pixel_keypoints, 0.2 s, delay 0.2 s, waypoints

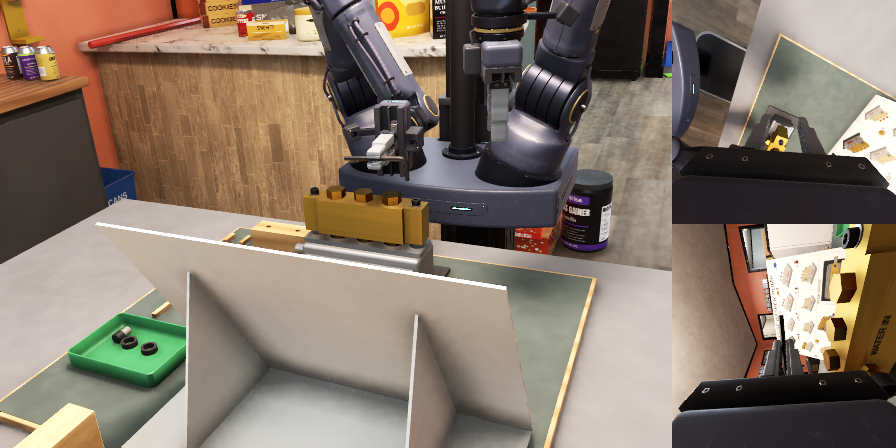R 58 -95 986, -34 41 -85, 8 91 40, 6. L 222 -134 935, 8 91 41, -10 41 -90, 40. Base. Camera 542, -8 -91 -41

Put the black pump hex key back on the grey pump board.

R492345517489367512491387510 L660222500661364500657345500 B500500500
